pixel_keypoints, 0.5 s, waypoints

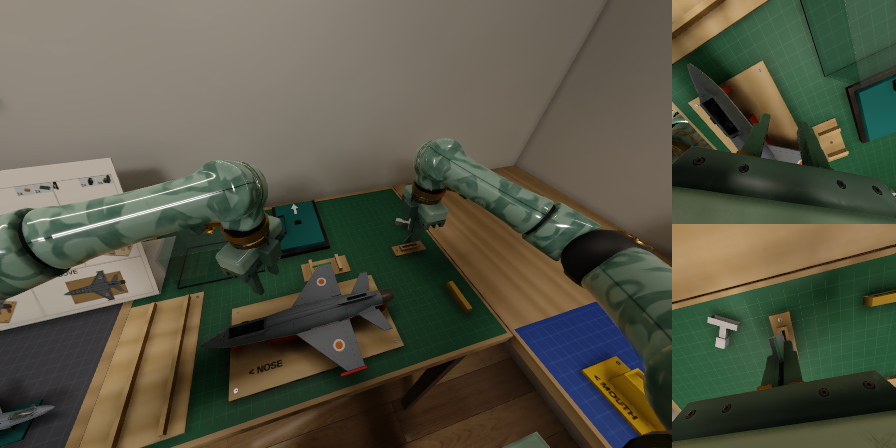R 199 28 605, 0 74 67, 28 65 -71, 3. L -138 106 463, 1 73 68, 40 -63 67, 39. Base. Camera 1286, 0 -73 -68

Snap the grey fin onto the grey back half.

R582438306567505333570512339 L414516499 B500500500
